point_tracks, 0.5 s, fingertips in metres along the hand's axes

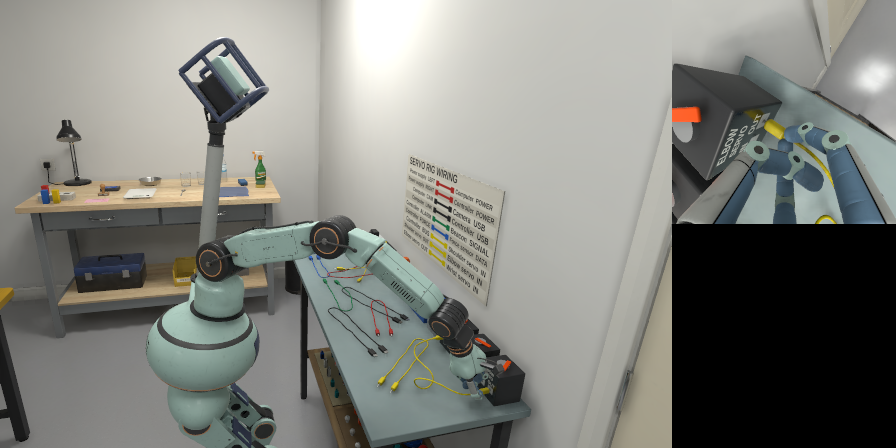R 377 436 1104, 42 83 36, -88 47 -4, 16, tips 0 28 102, 7 5 143, -9 7 143. Base. Camera 795, 3 -95 -32
0: (464.5, 356.5, 1.060)
1: (484.8, 385.8, 1.104)
2: (472.7, 392.5, 1.103)
3 thumb: (0.000, 0.028, 0.102)
4 index: (0.007, 0.005, 0.143)
5 middle: (-0.009, 0.007, 0.143)
base: (0.000, 0.000, 0.000)

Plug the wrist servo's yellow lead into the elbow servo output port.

0: (466.4, 356.7, 1.064)
1: (486.4, 386.0, 1.108)
2: (475.4, 392.2, 1.106)
3 thumb: (0.000, 0.029, 0.102)
4 index: (-0.007, -0.003, 0.133)
5 middle: (0.007, -0.003, 0.132)
